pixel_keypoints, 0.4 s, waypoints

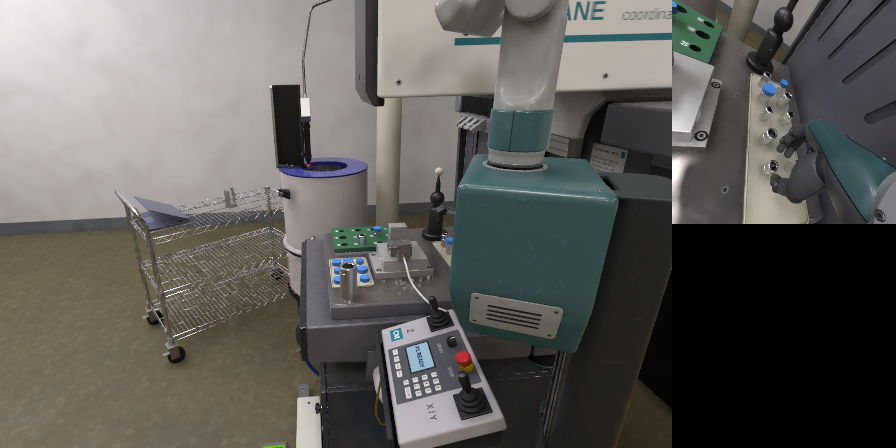R 416 102 1192, 3 93 36, 43 -34 84, 33, tips 14 23 124, 24 71 125, 7 71 126, -10 40 66, -21 39 60. Base. Camera 610, -3 -93 -36

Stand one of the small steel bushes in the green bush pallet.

R636505509632563512634555505t501505499i499497500m500495499r500500500l500500500
